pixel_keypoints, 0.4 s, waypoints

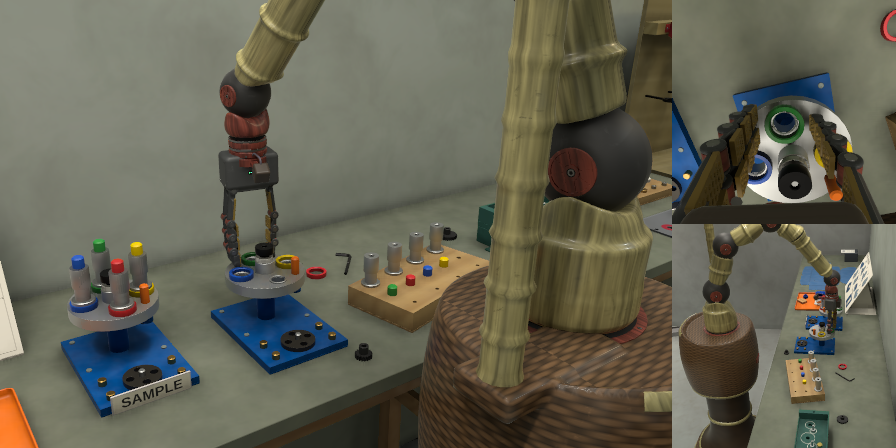R -148 45 1205, -1 93 37, 91 -15 38, 53. Base. Camera 618, 1 -93 -37

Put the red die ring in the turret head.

R417414499400516498439506500 B500500500
